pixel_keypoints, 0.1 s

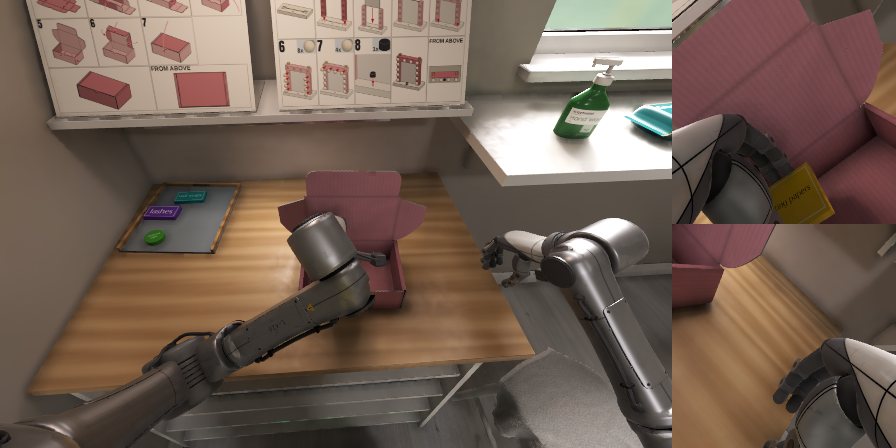R 370 111 669, 0 71 71, -31 -67 67, 36, tips 14 25 134, 25 77 135, 7 77 135, -11 77 132. L -2 70 636, -1 62 79, -4 79 -62, 50, tips 13 -15 134, 25 -81 136, 7 -81 136, -11 -81 131. Base. Head 2 45. Camera 1372, 0 -71 -71

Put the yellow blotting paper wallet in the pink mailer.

R683518500669588496651555503t500500500i500501500m500500500r500500500 L533494513528562517528530503t499487498i500506499m500505499r500502499 B500500500
